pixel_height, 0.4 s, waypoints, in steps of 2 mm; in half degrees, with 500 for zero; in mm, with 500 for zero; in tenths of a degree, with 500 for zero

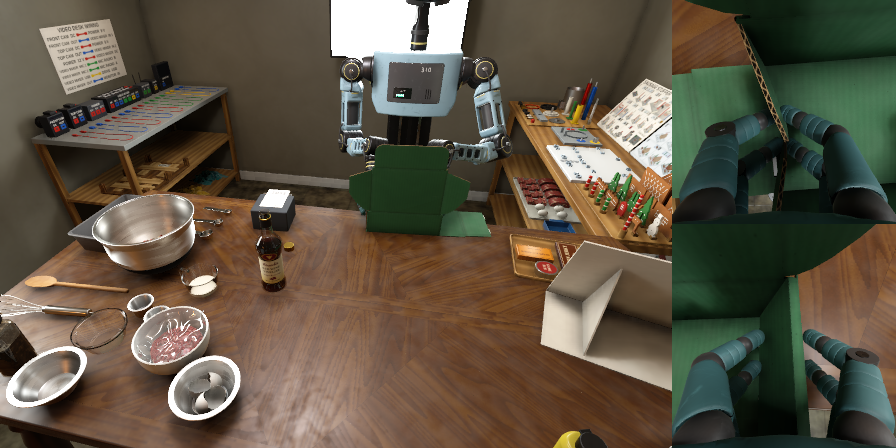R 111 650 1027, -9 77 -63, -99 0 15, 37, tips 19 -27 131, 19 27 131, -19 27 131, -19 -33 131. L 314 669 1015, -7 94 -34, -98 0 20, 0, tips 20 2 128, 19 -10 129, -19 -6 128, -19 6 128. Base. Camera 1581, -1 56 83, 100 1 0

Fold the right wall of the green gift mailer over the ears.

R368211465500497500486t500508500i500492500m500492500r500499500 L431220449502500500500t498477485i500536475m500531478r500470478 B500500500
